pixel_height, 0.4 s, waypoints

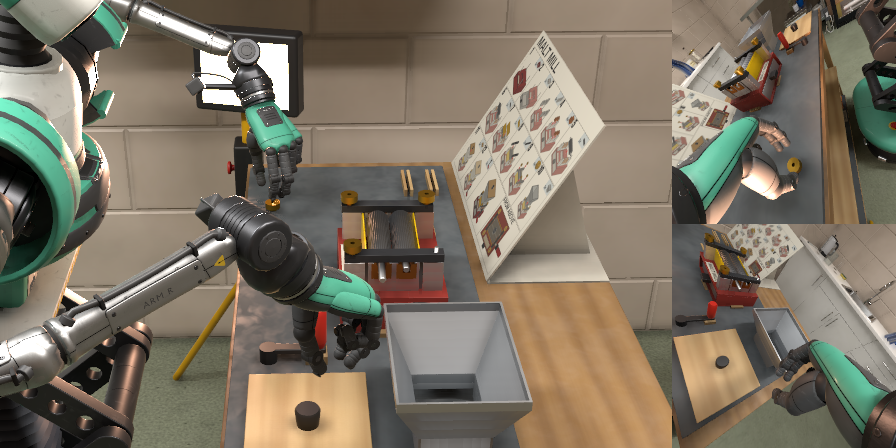R -2 655 883, 0 100 0, 80 0 60, 18, tips 15 31 124, 23 63 125, 6 64 125, -10 40 66, -21 39 60. L -112 797 1563, 0 100 -1, -53 0 85, 40, tips 15 -20 124, 24 -74 125, 7 -74 125, -10 -40 66, -21 -39 59. Base. Camera 858, 0 49 87, 100 0 0

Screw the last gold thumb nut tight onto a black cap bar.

R332357203500500500501t500501500r500500500l499500500 L271200029501500500499t500500500i500500500m500500500r500500500l500500499
